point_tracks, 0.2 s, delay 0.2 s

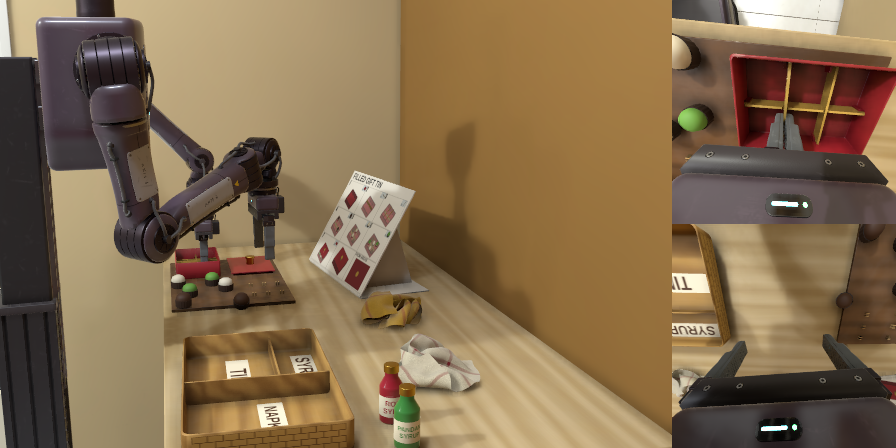R -158 52 1700, 1 98 20, -28 -19 94, 110. L -368 104 2169, 1 98 20, -21 -19 96, 2. Base. Camera 573, -1 -98 -20
0: (261.5, 192.8, 1.676)
1: (269.1, 253.5, 1.638)
2: (257.5, 240.7, 1.761)
10: (201.5, 218.0, 2.146)
11: (203.3, 259.1, 2.180)
12: (203.7, 261.0, 2.159)
base: (0.000, 0.000, 0.000)

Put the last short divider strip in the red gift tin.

0: (261.4, 192.8, 1.676)
1: (269.1, 253.5, 1.638)
2: (257.4, 240.7, 1.761)
10: (201.6, 221.6, 2.147)
11: (203.4, 262.7, 2.182)
12: (203.8, 264.6, 2.160)
